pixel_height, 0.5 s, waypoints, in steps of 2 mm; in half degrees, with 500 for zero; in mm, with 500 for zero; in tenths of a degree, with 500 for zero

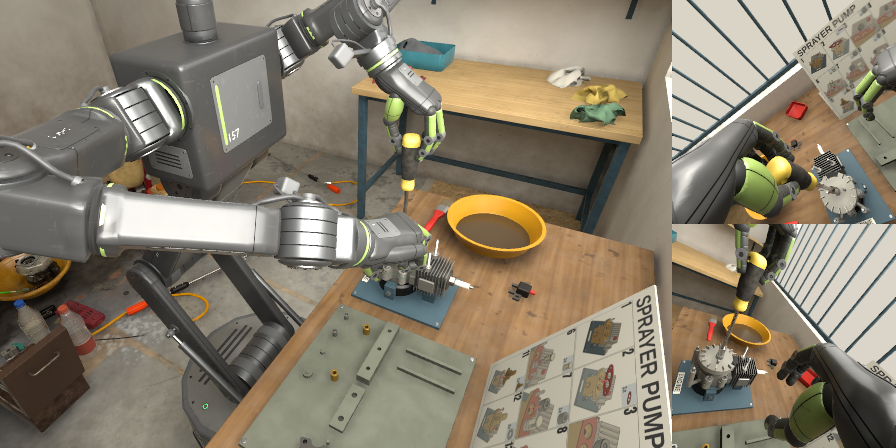R 78 433 480, 18 94 30, 84 -31 45, 46, tips 15 16 124, 23 77 125, 6 77 125, -10 40 66, -22 39 59. L 119 334 654, 1 100 1, -91 1 42, 22, tips 15 -28 124, 24 -64 125, 5 -64 126, -13 -58 121, -28 -59 109. Base. Camera 1476, -1 60 80, 100 2 0

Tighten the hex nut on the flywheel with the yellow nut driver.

R392262522500500500501i501500501r500500499l500500500 L409149570500612500485t505462482i496523491m500516493r500500500l500500500 B500500500
